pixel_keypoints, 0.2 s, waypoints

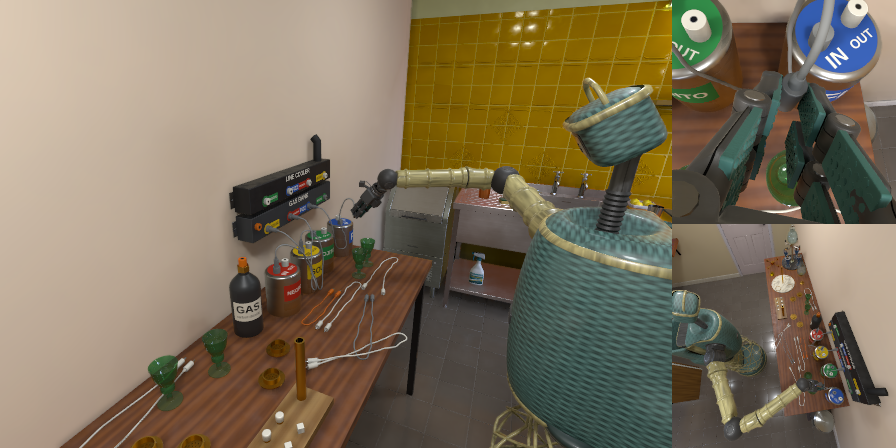R 101 -56 1660, -51 57 64, 69 -18 70, 15. Base. Camera 804, 1 -94 -35

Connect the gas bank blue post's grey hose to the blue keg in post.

R536459529520480535523480528 B500500500
